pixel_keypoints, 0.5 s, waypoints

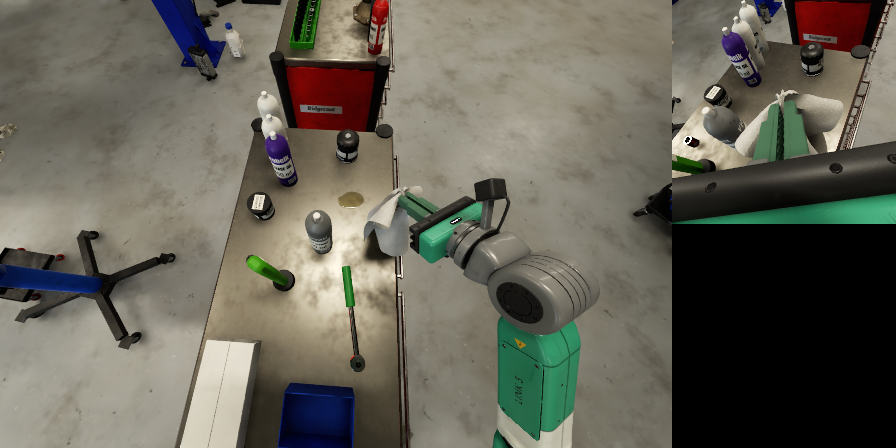R 133 -42 416, -42 -52 74, 88 -45 18, 3. Base. Camera 1651, 0 -36 -93

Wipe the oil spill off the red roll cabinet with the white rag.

R624520499566468501574461499 B503500500
